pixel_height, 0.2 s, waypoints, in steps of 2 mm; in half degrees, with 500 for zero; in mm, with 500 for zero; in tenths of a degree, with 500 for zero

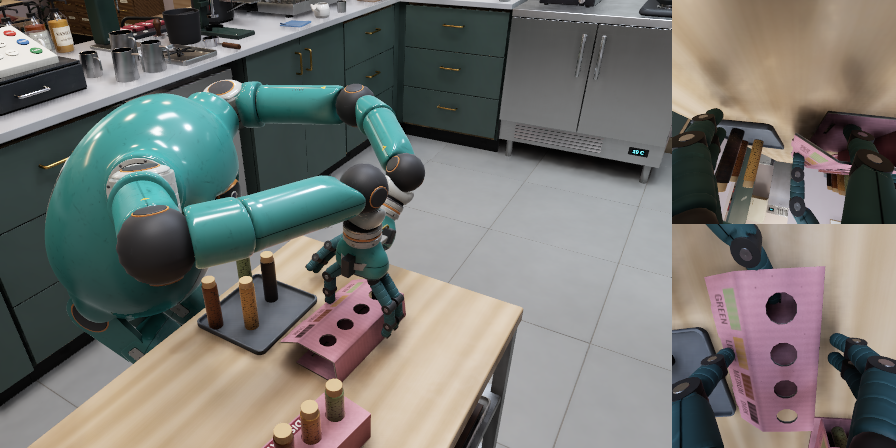R 23 606 722, -2 100 3, 80 4 -60, 104, tips 0 -64 144, 12 58 147, -12 58 147. L -4 627 829, -51 74 -45, 74 11 -66, 126, tips 0 76 145, 12 -74 147, -12 -74 147. Base. Camera 1491, -2 52 86, 100 3 0

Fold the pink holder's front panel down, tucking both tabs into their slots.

R366317438494501492486t500504501i500501500m500501500 L343287426508500504500t500496502 B500500500
